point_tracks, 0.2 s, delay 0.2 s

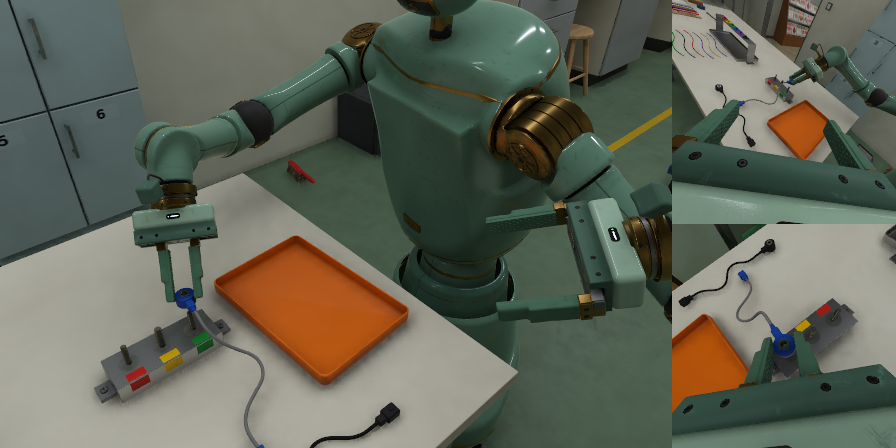R -217 97 740, 15 98 -12, -98 13 -18, 27. L 178 43 551, -94 15 30, 12 -70 71, 110. Camera 617, -1 -81 -59
0: (173.6, 208.7, 0.754)
1: (200.0, 288.4, 0.744)
2: (166.3, 293.4, 0.736)
10: (627.5, 248.3, 0.515)
11: (495.8, 221.2, 0.597)
12: (509.4, 313.8, 0.505)

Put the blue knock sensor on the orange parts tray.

0: (163.0, 161.1, 0.704)
1: (182.2, 246.4, 0.688)
2: (166.6, 248.8, 0.684)
10: (627.5, 248.1, 0.515)
11: (495.8, 221.1, 0.597)
12: (509.5, 313.6, 0.505)
